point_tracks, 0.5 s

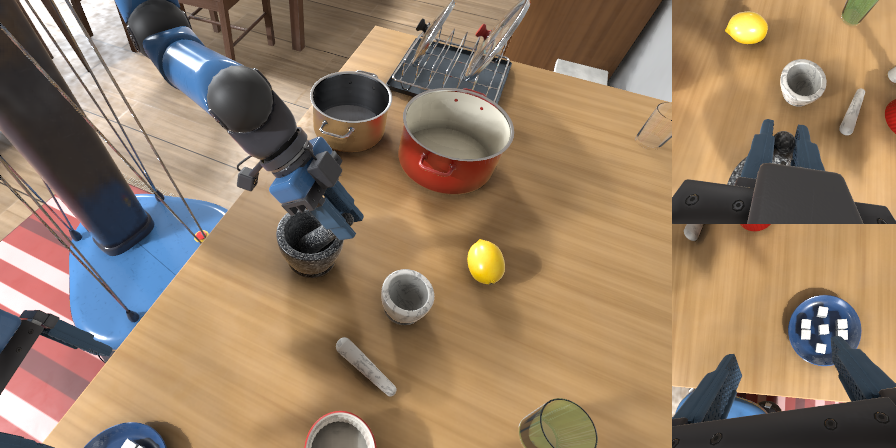R -289 186 425, 43 59 69, -21 81 -55, 94. L 17 -1 571, 58 65 48, -39 75 -54, 23. Camera 1360, 2 -58 -81
0: (-54.7, 355.8, 0.342)
1: (97.2, 343.5, 0.456)
2: (34.9, 454.2, 0.393)
10: (294.6, 162.0, 0.513)
11: (341.2, 233.2, 0.559)
12: (352.1, 211.3, 0.582)

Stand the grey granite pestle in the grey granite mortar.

0: (-54.6, 355.7, 0.342)
1: (97.3, 343.5, 0.456)
2: (35.0, 454.2, 0.393)
10: (295.0, 162.3, 0.513)
11: (337.8, 240.7, 0.552)
12: (355.6, 205.0, 0.590)
